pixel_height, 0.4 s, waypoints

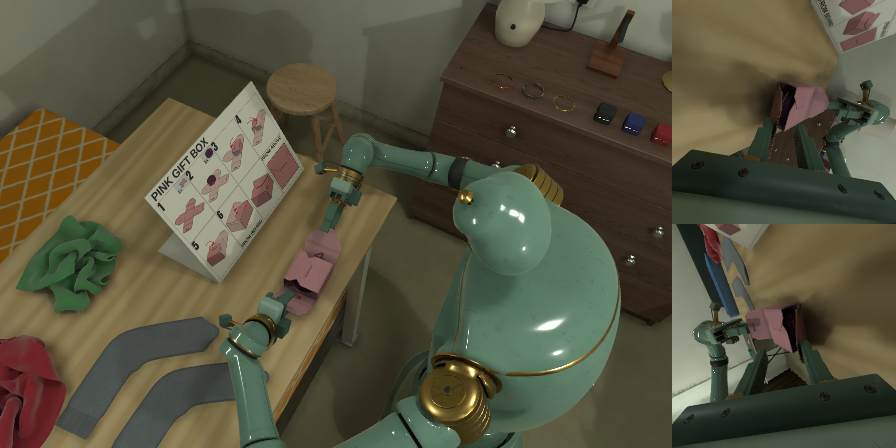R 23 1138 734, -36 52 -78, 23 86 46, 46. L -70 1149 534, 35 58 73, 24 -81 53, 30. Base. Camera 1226, 3 84 55, 100 -4 0

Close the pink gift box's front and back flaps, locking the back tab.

R322233104484500508499 L291287099515500493499 B500500500
